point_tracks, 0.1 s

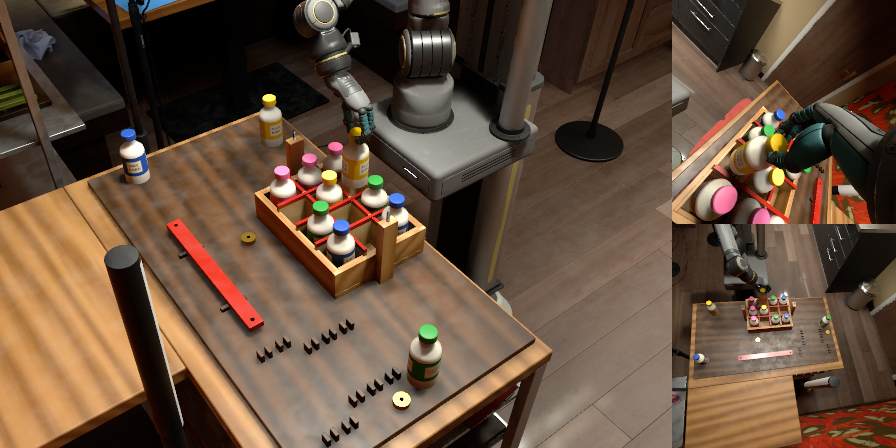R 36 -165 1300, 0 73 69, 58 56 -59, 20, tips 13 23 104, 21 56 106, 5 55 105. Base. Camera 977, 0 -73 -68
0: (356.4, 74.6, 1.218)
1: (348.5, 126.8, 1.312)
2: (361.7, 137.4, 1.288)
3: (0.013, 0.023, 0.104)
4: (0.021, 0.056, 0.106)
5: (0.005, 0.055, 0.105)
base: (0.000, 0.000, 0.000)

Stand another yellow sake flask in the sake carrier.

0: (356.8, 88.6, 1.237)
1: (351.2, 140.9, 1.327)
2: (359.5, 147.8, 1.311)
3: (0.017, 0.050, 0.093)
4: (0.018, 0.040, 0.100)
5: (0.005, 0.044, 0.100)
